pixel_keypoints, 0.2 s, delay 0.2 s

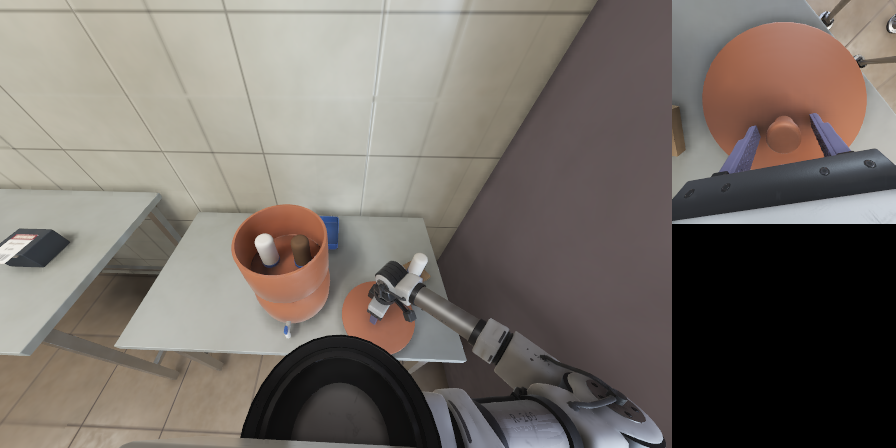R 142 283 733, 1 66 75, -60 60 -53, 70. Base. Head 2 48. Camera 782, 0 -67 -74

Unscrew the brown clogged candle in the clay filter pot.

R552588419554599428536630432 B500500500
